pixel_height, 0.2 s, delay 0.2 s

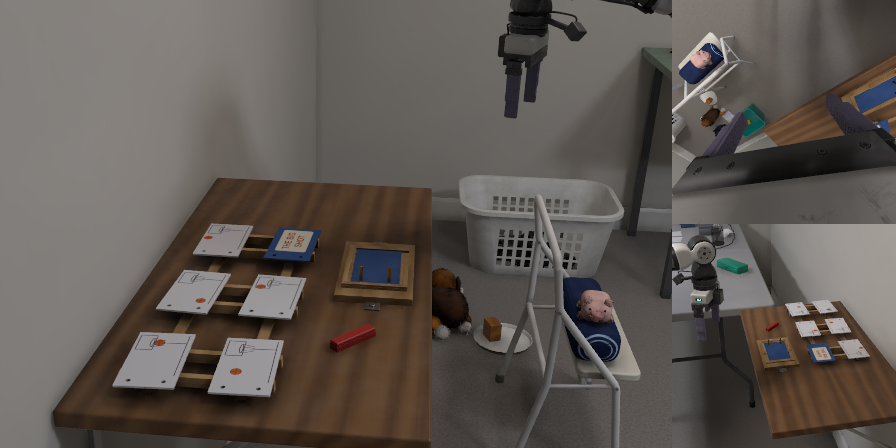R 325 364 1399, 0 100 0, -46 0 -89, 110. Base. Camera 604, 1 39 92, 100 -1 0

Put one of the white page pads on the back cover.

R520102240 B513510500
